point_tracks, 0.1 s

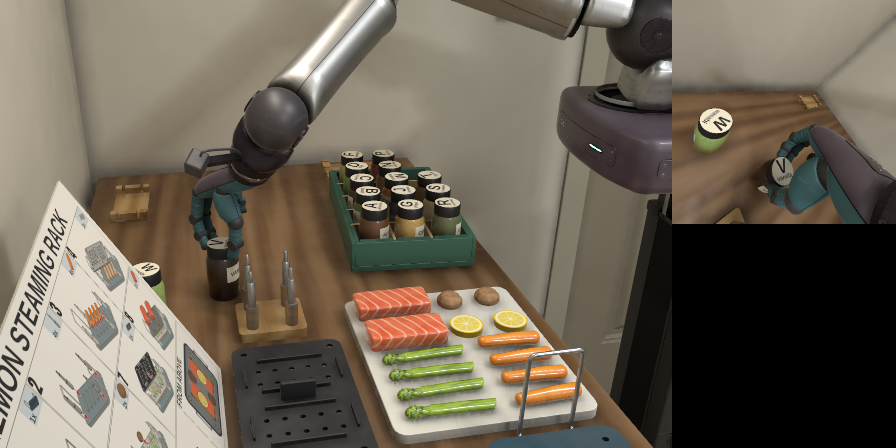R -164 29 1032, -1 90 43, -70 -31 64, 37, tips 15 18 124, 24 71 125, 6 70 125, -10 40 66, -21 39 59. Base. Camera 1408, 1 -90 -43
0: (213.8, 164.4, 0.980)
1: (231.5, 250.4, 1.014)
2: (207.1, 237.1, 1.050)
3: (0.015, 0.018, 0.124)
4: (0.024, 0.071, 0.125)
5: (0.006, 0.070, 0.125)
6: (-0.010, 0.040, 0.066)
7: (-0.021, 0.039, 0.059)
base: (0.000, 0.000, 0.000)

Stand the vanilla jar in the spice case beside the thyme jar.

0: (213.8, 164.4, 0.981)
1: (227.7, 248.4, 1.020)
2: (210.8, 239.2, 1.045)
3: (0.016, 0.034, 0.122)
4: (0.023, 0.065, 0.124)
5: (0.006, 0.065, 0.124)
6: (-0.010, 0.040, 0.063)
7: (-0.020, 0.039, 0.056)
